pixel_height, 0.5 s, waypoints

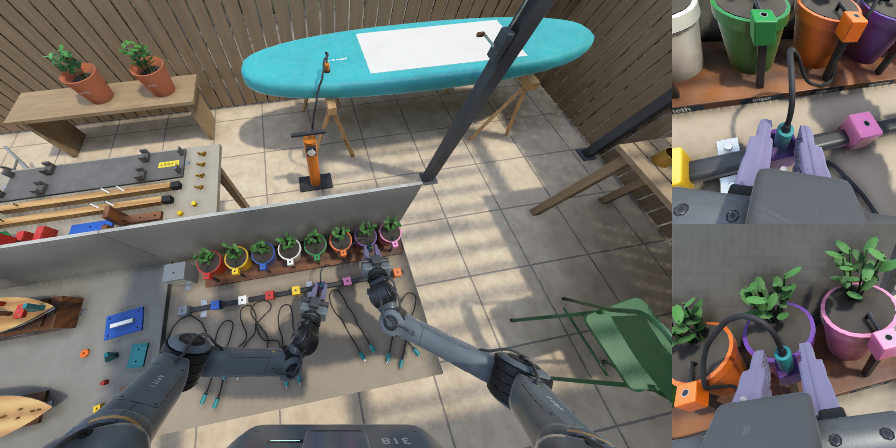R 132 822 262, -5 50 86, 100 0 6, 30. L -59 894 131, 19 50 85, 98 0 -22, 24. Base. Head 0 66. Camera 952, 0 91 41, 100 0 0

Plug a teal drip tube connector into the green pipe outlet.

R370250140498500500500 L319287065497500500506 B500500500
